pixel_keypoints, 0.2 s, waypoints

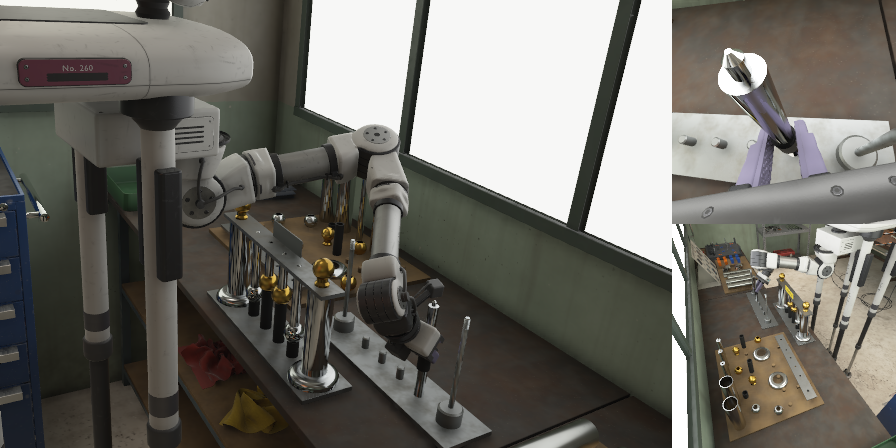R 163 235 1208, 41 51 76, 73 31 -61, 23. Base. Camera 1563, 9 -93 -36

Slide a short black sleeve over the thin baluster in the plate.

R563682513580714506589721518 B500500500
